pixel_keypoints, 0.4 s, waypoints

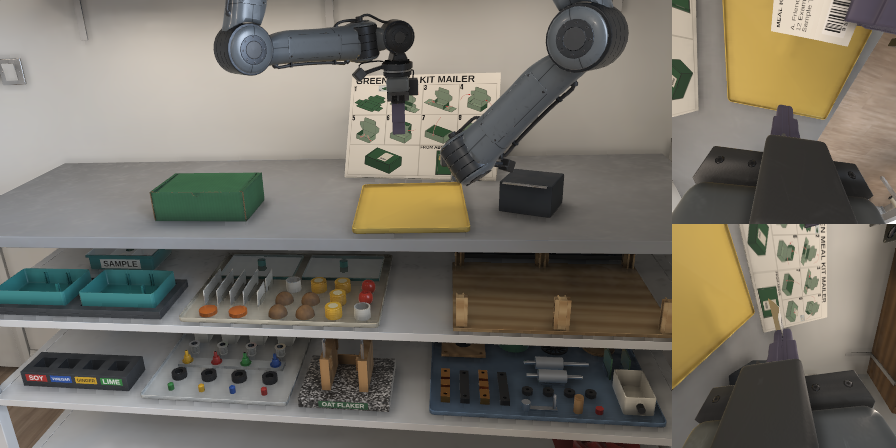R 275 -159 1408, 9 -21 97, -5 -98 -20, 0. L 147 -222 1461, 6 93 37, -8 37 -92, 0. Base. Camera 534, -6 -93 -36

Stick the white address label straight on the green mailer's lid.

R626401500620398500620388501 L560279500561358500561355500 B487524498
